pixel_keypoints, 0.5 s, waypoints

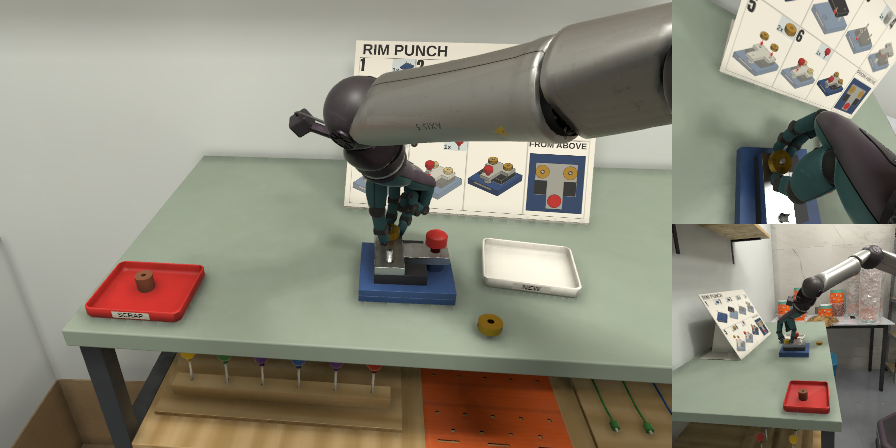R 77 8 738, 0 86 50, 56 -42 71, 23, tips 12 28 124, 25 66 126, 6 66 125, -10 43 56, -22 42 51. Camera 444, -1 -86 -50

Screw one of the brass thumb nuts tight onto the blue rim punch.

R557391500542522490563494509t502490500i499511499m500511500r500498505l501498505
